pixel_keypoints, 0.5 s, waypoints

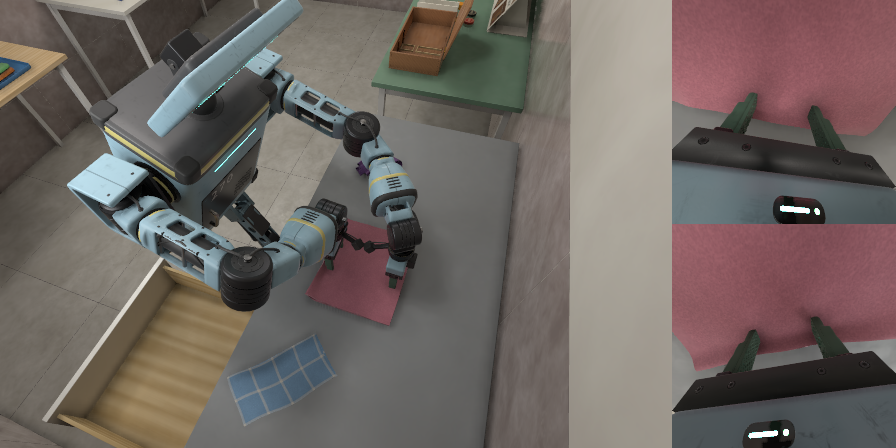R -3 95 1096, 6 57 82, -35 78 -52, 72. L 176 143 1054, 5 57 82, 35 -78 52, 72. Base. Camera 1792, -4 -57 -82

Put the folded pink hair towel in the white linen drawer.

R496514503503530501494563505 L563542504563555501555591506 B500500500
